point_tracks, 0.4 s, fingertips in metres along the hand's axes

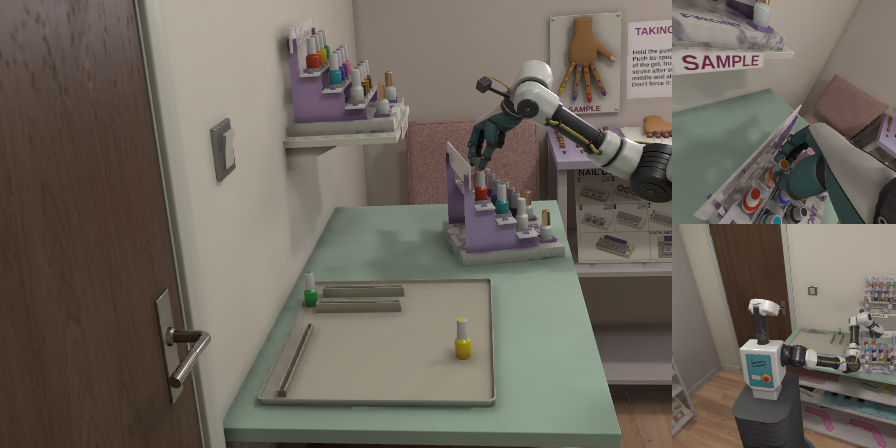R 318 -138 1888, -21 95 22, -32 -28 91, 10, tips 14 34 124, 23 59 125, 6 60 126, -10 43 56, -22 42 51. Base. Camera 691, -8 -95 -31
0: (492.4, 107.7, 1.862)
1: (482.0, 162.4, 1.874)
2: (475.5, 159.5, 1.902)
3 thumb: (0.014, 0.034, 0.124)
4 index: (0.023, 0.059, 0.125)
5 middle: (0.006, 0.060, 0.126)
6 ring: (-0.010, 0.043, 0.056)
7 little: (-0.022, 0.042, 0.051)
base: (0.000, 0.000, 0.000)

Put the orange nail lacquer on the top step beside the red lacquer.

0: (488.0, 109.6, 1.860)
1: (477.6, 163.9, 1.880)
2: (473.4, 161.9, 1.898)
3 thumb: (0.014, 0.047, 0.120)
4 index: (0.023, 0.055, 0.124)
5 middle: (0.006, 0.052, 0.123)
6 ring: (-0.011, 0.043, 0.056)
7 little: (-0.021, 0.041, 0.052)
